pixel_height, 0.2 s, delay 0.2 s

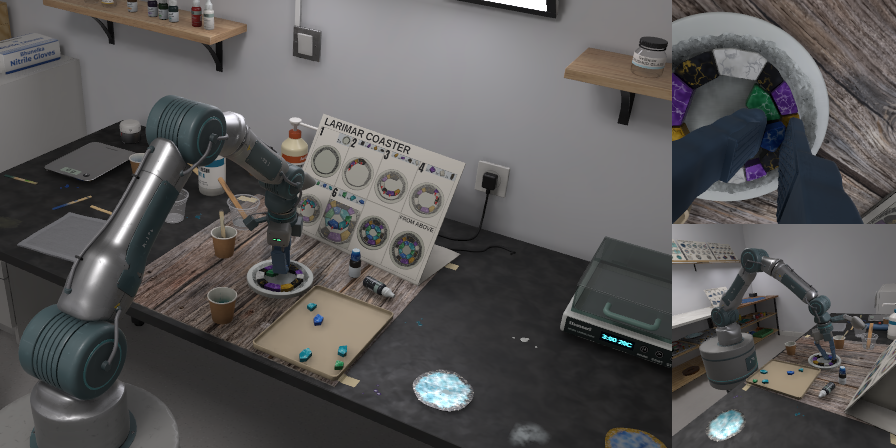R -70 1008 1613, 2 98 20, 12 -20 97, 16. Base. Camera 1034, 3 49 87, 100 -5 0

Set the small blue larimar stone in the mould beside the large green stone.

R281260030500500499515 B500500500
